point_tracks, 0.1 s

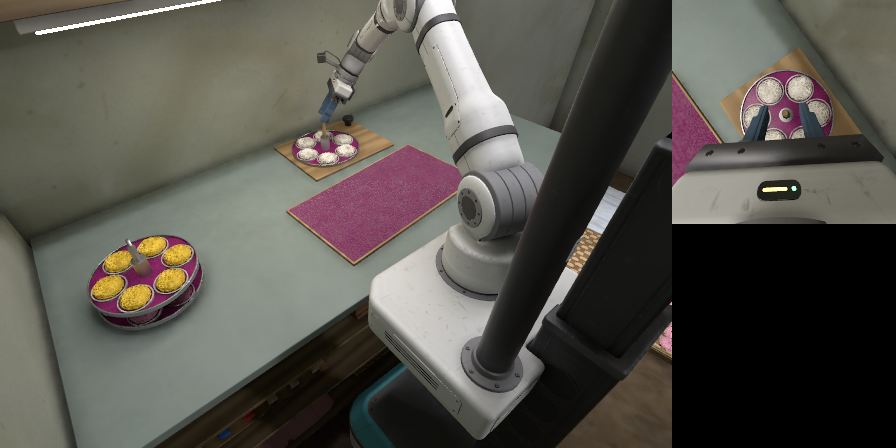R -38 -340 1186, -50 69 53, -13 -66 74, 44. Base. Camera 1469, -4 -74 -67
0: (342.4, 79.0, 1.123)
1: (323.9, 118.1, 1.163)
2: (321.7, 108.8, 1.210)
base: (0.000, 0.000, 0.000)

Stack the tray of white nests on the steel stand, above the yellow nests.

0: (342.8, 91.0, 1.147)
1: (324.6, 128.8, 1.187)
2: (322.4, 119.3, 1.234)
